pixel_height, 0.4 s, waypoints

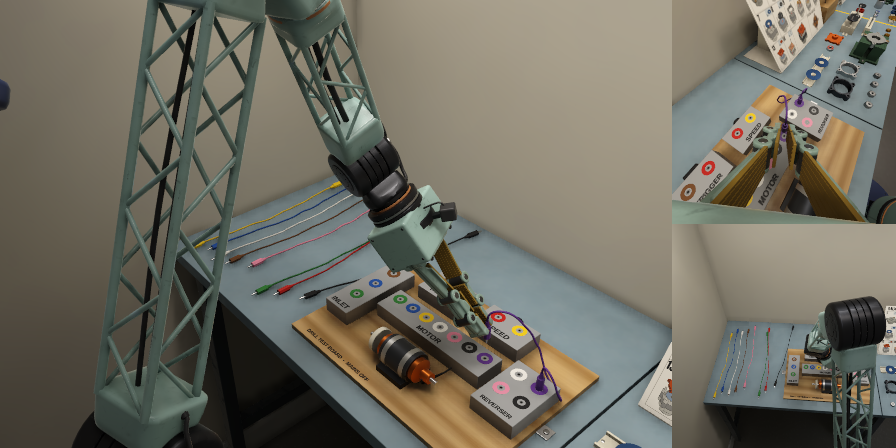R 207 773 872, 54 81 -21, -44 6 -89, 11. Camera 897, -2 55 84, 100 4 0

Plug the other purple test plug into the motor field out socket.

R474326110497500503489
